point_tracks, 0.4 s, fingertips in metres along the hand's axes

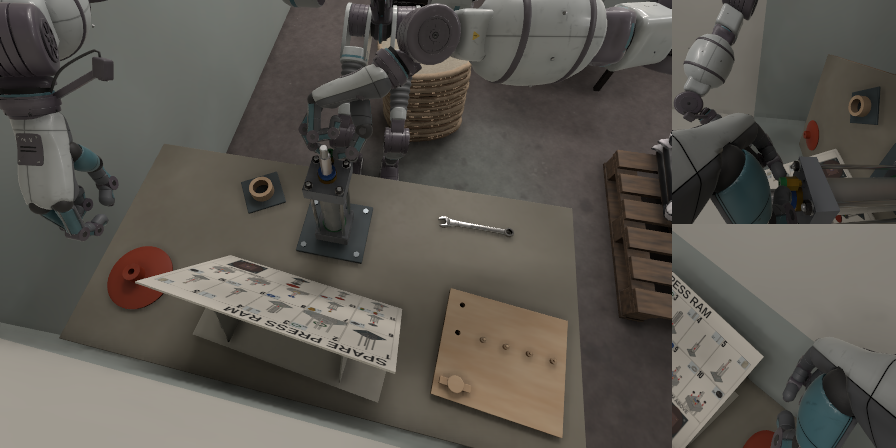R -372 -19 575, 6 44 90, -9 90 -43, 4, tips 24 41 134, 27 76 136, 9 55 92. L -16 -119 643, -21 93 31, 97 23 -4, 2, tips 24 -41 133, 28 -70 135, 9 -56 78. Base. Camera 789, -6 -44 -90
0: (46.8, 168.7, 0.467)
1: (107.7, 204.9, 0.580)
2: (102.1, 218.2, 0.570)
3 thumb: (0.024, 0.041, 0.134)
4 index: (0.027, 0.076, 0.136)
5 middle: (0.009, 0.055, 0.092)
10: (340.4, 87.9, 0.606)
11: (332.1, 158.6, 0.642)
12: (320.4, 155.9, 0.643)
13 thumb: (0.024, -0.041, 0.133)
14 index: (0.028, -0.070, 0.135)
15 middle: (0.009, -0.056, 0.078)
base: (0.000, 0.000, 0.000)

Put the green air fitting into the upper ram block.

0: (46.7, 168.8, 0.468)
1: (107.5, 205.0, 0.580)
2: (102.0, 218.2, 0.570)
3 thumb: (0.023, 0.040, 0.133)
10: (340.6, 92.4, 0.614)
11: (332.0, 161.9, 0.651)
12: (321.3, 159.4, 0.652)
13 thumb: (0.025, -0.046, 0.131)
14 index: (0.028, -0.066, 0.133)
